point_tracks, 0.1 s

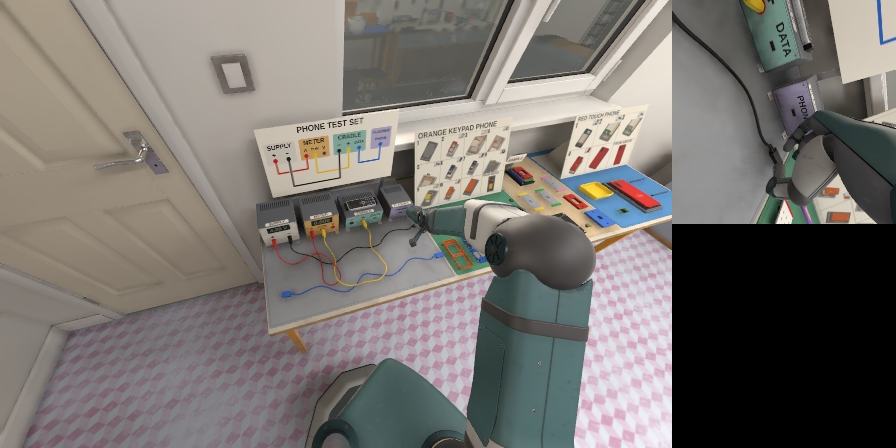R 316 1 863, 43 40 81, -39 -73 56, 12, tips 17 28 107, 17 66 108, 7 44 74. Base. Head 46 52. Camera 696, 0 -61 -79
0: (412.4, 209.3, 0.765)
1: (419.4, 226.4, 0.854)
2: (414.5, 220.3, 0.872)
3: (0.017, 0.028, 0.107)
4: (0.017, 0.066, 0.108)
5: (0.007, 0.044, 0.074)
base: (0.000, 0.000, 0.000)
head: (0.802, 0.909)

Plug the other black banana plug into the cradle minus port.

0: (411.4, 211.0, 0.777)
1: (418.1, 227.8, 0.866)
2: (413.4, 221.8, 0.884)
